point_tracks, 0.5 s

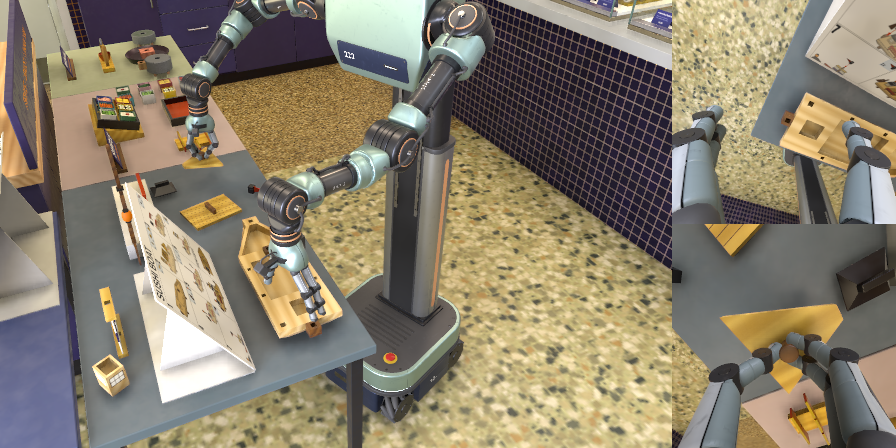R -435 -229 1888, -4 80 60, -100 0 -7, 1, tips 0 -9 144, 12 11 146, -12 8 145. L -91 146 1187, 3 80 59, -73 -39 56, 126, tips 0 75 145, 12 -74 147, -12 -74 147. Base. Camera 1024, -2 -81 -59
0: (198.8, 120.1, 1.817)
1: (205.9, 153.3, 1.889)
2: (199.3, 153.3, 1.888)
3: (0.000, -0.009, 0.144)
4: (0.012, 0.011, 0.146)
5: (-0.012, 0.008, 0.145)
10: (286.5, 248.3, 1.116)
11: (267.4, 277.8, 1.228)
12: (316.1, 310.4, 1.146)
13: (0.000, 0.075, 0.145)
14: (0.012, -0.074, 0.147)
15: (-0.012, -0.074, 0.147)
base: (0.000, 0.000, 0.000)

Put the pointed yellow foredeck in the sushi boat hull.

0: (199.1, 120.0, 1.809)
1: (206.1, 153.5, 1.881)
2: (200.6, 152.4, 1.885)
3: (0.000, 0.011, 0.133)
4: (0.012, -0.008, 0.137)
5: (-0.012, -0.006, 0.138)
10: (286.7, 248.2, 1.116)
11: (267.5, 277.7, 1.228)
12: (316.2, 310.3, 1.146)
